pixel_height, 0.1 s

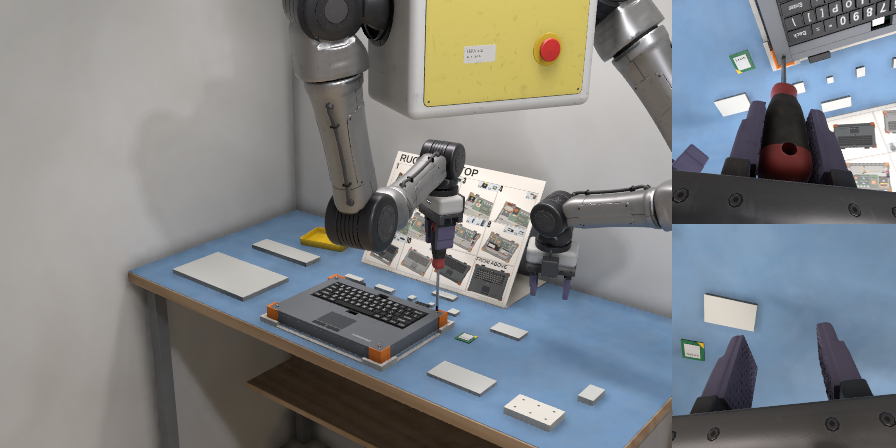R 426 710 1548, 6 98 17, 94 0 -33, 52. L 206 627 1610, -1 100 0, -36 0 93, 31. Base. Camera 829, 0 34 94, 100 1 0

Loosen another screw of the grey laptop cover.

R549287119 L438239203500501500469 B500500500
